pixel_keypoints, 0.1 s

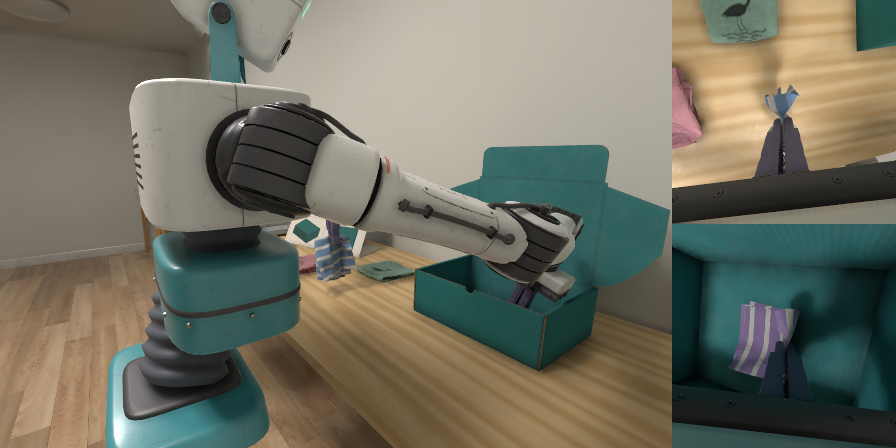R 407 221 796, -9 84 53, 54 49 -69, 3. L -4 49 1010, 10 99 5, 54 -1 -84, 3. Base. Camera 405, 0 -98 -20

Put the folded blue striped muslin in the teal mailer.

R693580498667633502681648489 L493463500501523496494523504 B500500500
